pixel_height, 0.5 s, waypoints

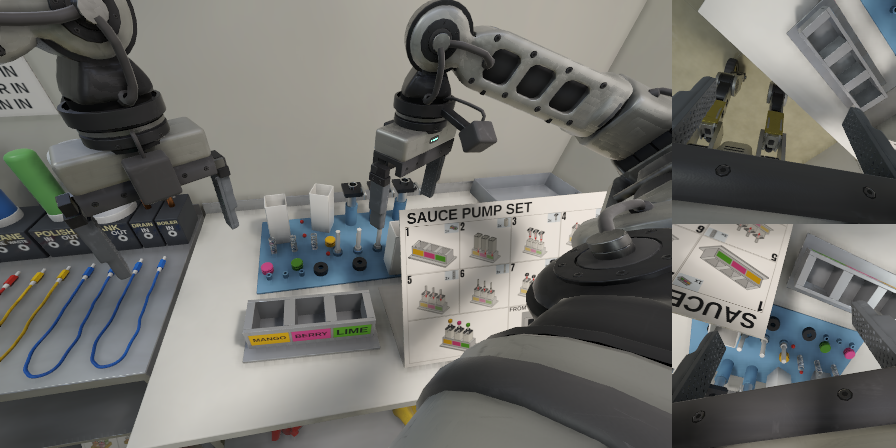R 104 242 344, 0 100 0, -75 0 -66, 110. L -177 215 233, 0 100 0, 75 0 66, 110. Base. Head -41 40. Camera 549, 0 64 77, 100 0 0

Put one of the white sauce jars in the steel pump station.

R404202307500500500500 L180238335500500500500 B500500626
